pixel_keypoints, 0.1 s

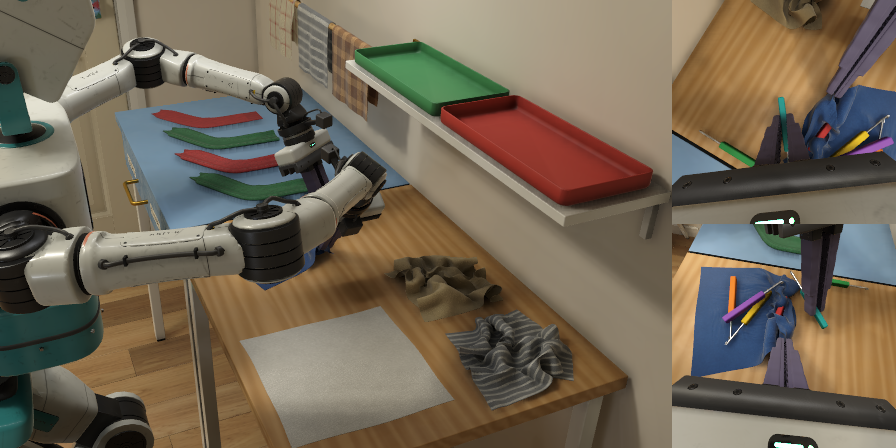R -19 32 1431, -24 42 87, 92 -19 35, 2. L -10 -14 1524, 36 90 26, -52 42 -74, 10. Base. Camera 1554, 0 -87 -50

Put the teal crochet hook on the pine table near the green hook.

R504483500485526501493522499 L474398495493484497500477494 B500500500
